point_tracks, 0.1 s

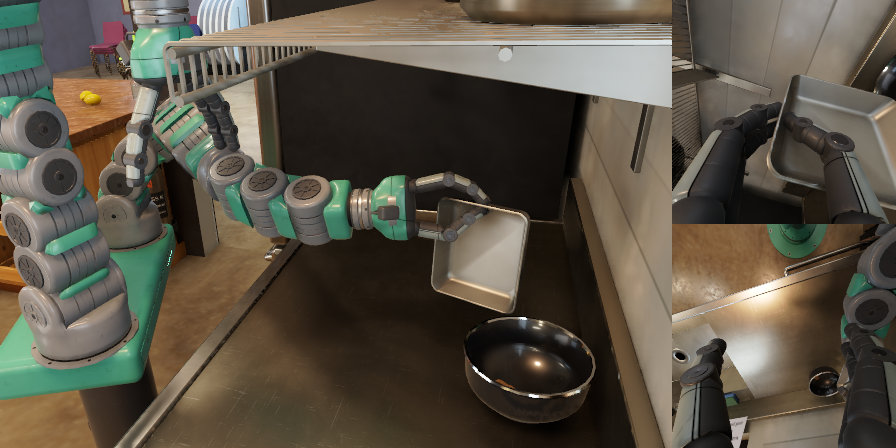R -183 -84 635, 4 91 42, 51 -38 77, 126, tips 0 -75 146, 12 74 147, -12 74 147. L 198 -26 731, 97 -2 -23, 6 99 16, 0, tips 0 6 144, 12 -8 146, -12 -8 146. Camera 1448, -4 -91 -42
0: (166.8, 50.2, 0.585)
1: (135.3, 171.9, 0.579)
2: (224.7, 138.4, 0.691)
3: (0.000, -0.075, 0.146)
4: (0.012, 0.074, 0.147)
5: (-0.012, 0.074, 0.147)
10: (390.9, 207.1, 0.759)
11: (476.8, 211.5, 0.733)
12: (476.5, 197.3, 0.730)
13: (0.000, 0.006, 0.144)
14: (0.012, -0.008, 0.146)
15: (-0.012, -0.008, 0.146)

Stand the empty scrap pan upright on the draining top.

0: (167.0, 50.3, 0.585)
1: (135.5, 172.0, 0.579)
2: (224.9, 138.5, 0.692)
10: (390.5, 196.5, 0.775)
11: (473.6, 206.9, 0.754)
12: (474.4, 193.0, 0.753)
13: (0.000, -0.014, 0.133)
14: (0.012, 0.013, 0.136)
15: (-0.012, 0.009, 0.137)
